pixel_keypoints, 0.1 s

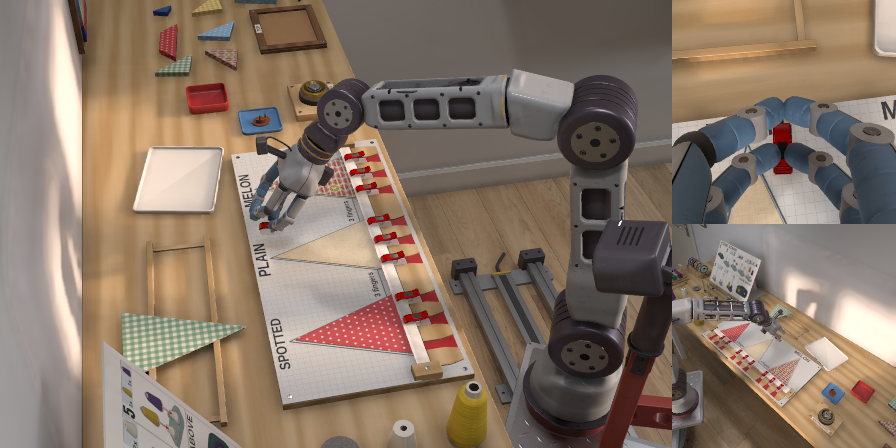R -120 -16 1523, -54 66 52, -10 -66 74, 0, tips 18 -6 146, 18 7 146, -18 7 147, -18 -10 147. Base. Camera 1074, 1 -75 -66

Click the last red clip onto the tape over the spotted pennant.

R492429483455510483453499483t500503499i500495498m500494497r500506498 B500500500
